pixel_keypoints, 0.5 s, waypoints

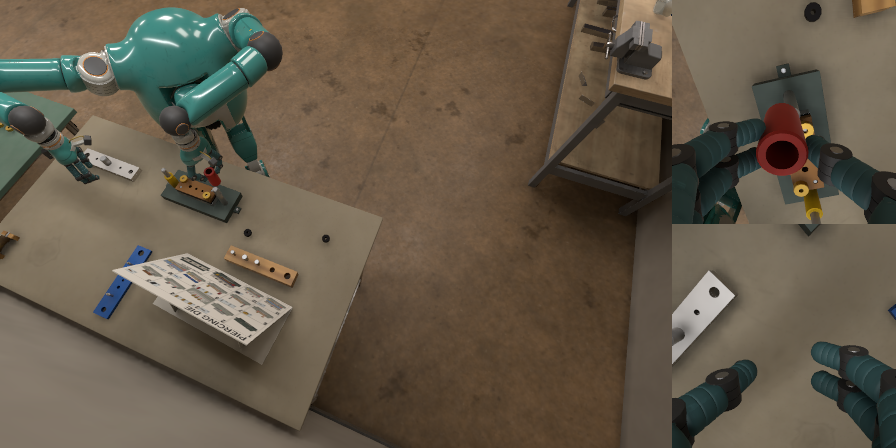R -778 -168 1093, 2 40 91, 44 82 -37, 38, tips 0 -28 146, 12 27 147, -12 27 147. L -391 -158 1066, 2 41 91, -61 73 -31, 25, tips 0 22 146, 12 -21 146, -12 -21 146. Base. Camera 1983, -2 -40 -92

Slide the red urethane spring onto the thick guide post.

R226385500253407502256432498t500500500i500500500m500500500 L355399524368437524374426520t500490497i500508498m500507498 B500500500
